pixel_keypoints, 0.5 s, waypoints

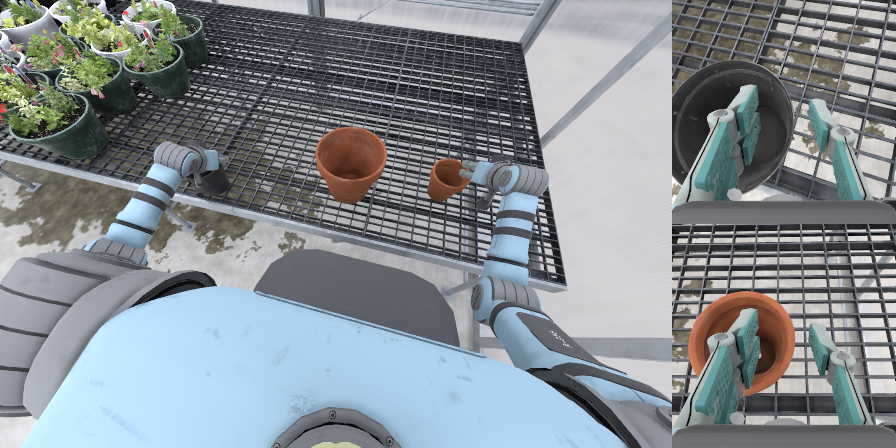R 407 -155 665, 17 -32 93, 97 24 -9, 45. L -378 -202 714, -13 -27 95, 99 1 14, 45. Camera 681, 0 -44 -90

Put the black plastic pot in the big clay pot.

R657427500626416500649423500 L366407526392406522372405522
